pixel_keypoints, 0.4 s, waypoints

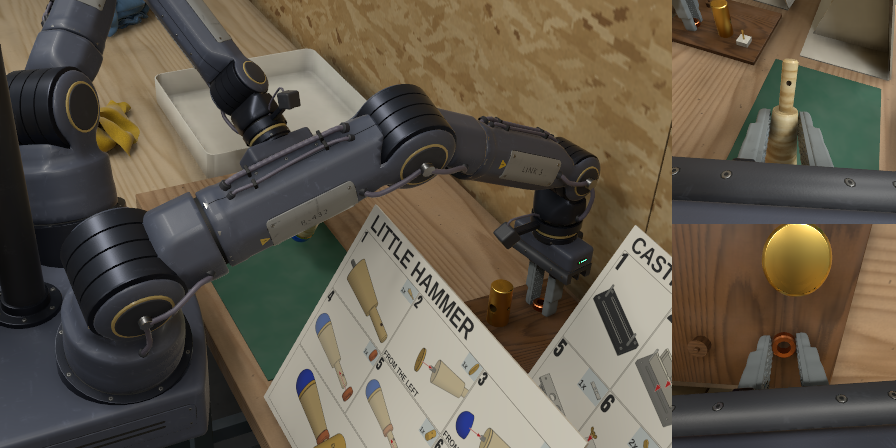R 298 111 1433, -2 83 56, -57 -48 67, 23. L -32 -18 1446, 51 84 -19, -77 35 -53, 26. Base. Camera 917, 2 -83 -56

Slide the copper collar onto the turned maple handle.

R714501496708609502697597491 L436379500471484505482477495 B500500500
